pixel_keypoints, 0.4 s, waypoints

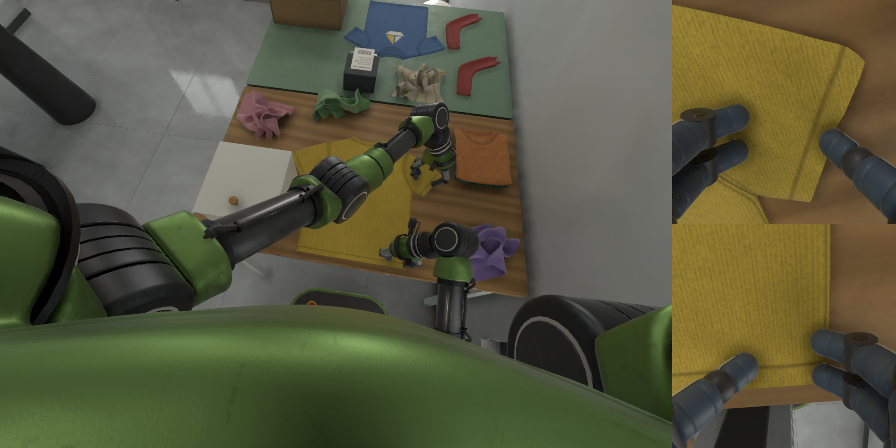R 181 103 768, 0 35 94, 99 15 -6, 31, tips 0 -24 145, 12 24 147, -12 24 146. L 295 -149 864, 0 36 93, 84 51 -20, 42, tips 0 30 146, 12 -29 146, -12 -29 146. Base. Camera 771, 0 -36 -93

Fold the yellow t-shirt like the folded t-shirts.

R569535505553549504565552505t500507500i500492500m500492500 L600398506593436507580425503t500492500i500508500m500508500 B500500500
